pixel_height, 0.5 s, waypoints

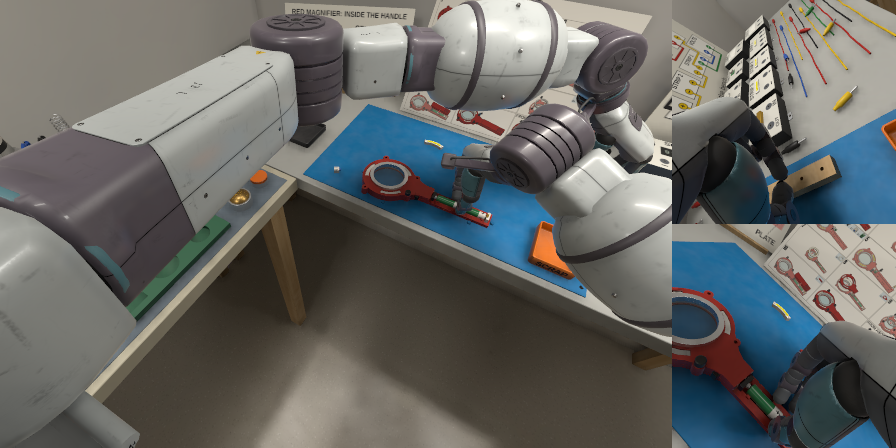R 257 474 415, 0 100 -2, 23 2 97, 15, tips 21 41 153, 30 76 155, 6 76 154. L 502 443 448, 5 99 16, -93 -1 36, 0, tips 25 -43 134, 28 -70 136, 9 -55 83. Base. Camera 501, 0 80 60, 100 0 0

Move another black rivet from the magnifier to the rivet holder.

R459204010501500500502t502497501i500498499m500500500 L588186039502500499501t500497499i501503498m500500500 B500500500
